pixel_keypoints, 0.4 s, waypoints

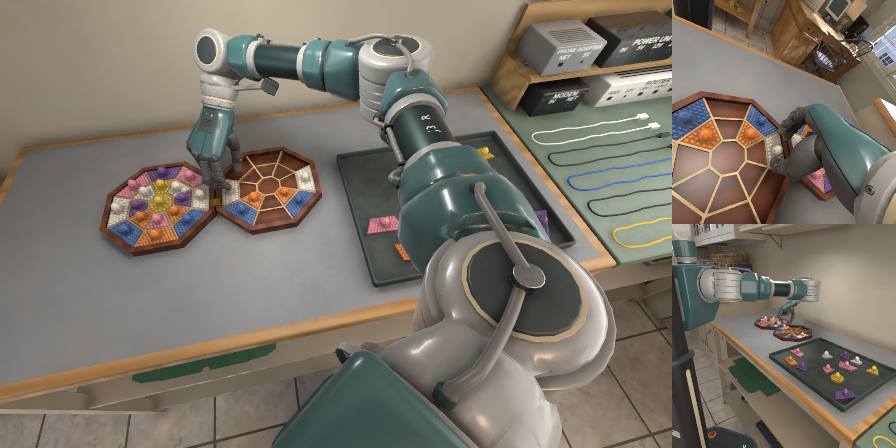R -223 -102 632, 1 57 82, -35 77 -53, 37, tips 15 21 124, 24 73 126, 7 73 125, -10 41 65, -22 40 58. Base. Head -46 57. Camera 1343, 0 -54 -84

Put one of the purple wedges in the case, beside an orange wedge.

R459328504469389504461414510t500501500i500500500m499501500r500500500l501499502 B500500500 E500500
